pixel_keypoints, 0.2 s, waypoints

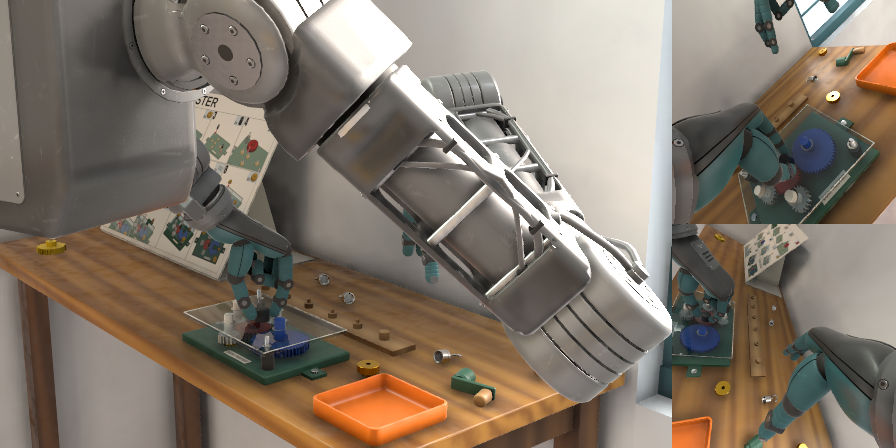R 104 42 1201, 0 97 24, -10 -24 97, 96, tips 15 -12 123, 24 105 124, 6 107 125, -10 40 66. L -93 108 1290, 2 97 26, -92 12 -37, 8, tips 15 -30 124, 15 -61 125, 6 -45 63, -10 -43 56. Base. Camera 1278, -1 -97 -24

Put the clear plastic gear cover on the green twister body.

R587404500t500500500i500500500m500500500r500500500 L423489500415627499439622500t500505500i500496500m500500500r500500500 B500500500
